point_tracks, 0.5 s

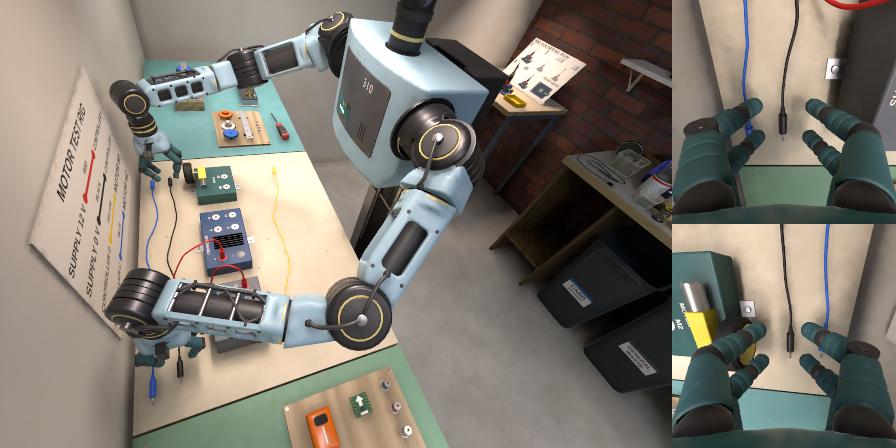R -495 -152 876, -4 65 76, -94 24 -26, 32, tips 19 -24 131, 19 24 131, -19 24 131, -19 -24 131. L -315 244 590, -19 63 76, 92 -15 36, 40, tips 18 28 131, 19 -28 131, -19 -28 131, -19 28 131. Base. Camera 703, 18 -65 -74
0: (147.3, 134.9, 0.785)
1: (174.7, 169.1, 0.883)
2: (155.3, 172.6, 0.870)
3: (0.019, -0.024, 0.131)
4: (0.019, 0.024, 0.131)
5: (-0.019, 0.024, 0.131)
6: (-0.019, -0.024, 0.131)
10: (159.1, 324.5, 0.500)
11: (191.2, 342.6, 0.601)
12: (157.2, 351.8, 0.580)
13: (0.018, 0.028, 0.131)
14: (0.019, -0.028, 0.131)
15: (-0.019, -0.028, 0.131)
16: (-0.019, 0.028, 0.131)
base: (0.000, 0.000, 0.000)

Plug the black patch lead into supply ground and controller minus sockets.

0: (146.7, 142.3, 0.798)
1: (173.7, 175.1, 0.896)
2: (154.9, 178.6, 0.883)
4: (0.019, 0.025, 0.131)
5: (-0.019, 0.025, 0.131)
10: (159.9, 326.5, 0.504)
11: (188.8, 344.9, 0.604)
12: (160.8, 352.5, 0.586)
13: (0.018, 0.023, 0.131)
14: (0.019, -0.023, 0.131)
15: (-0.019, -0.023, 0.131)
16: (-0.019, 0.023, 0.131)
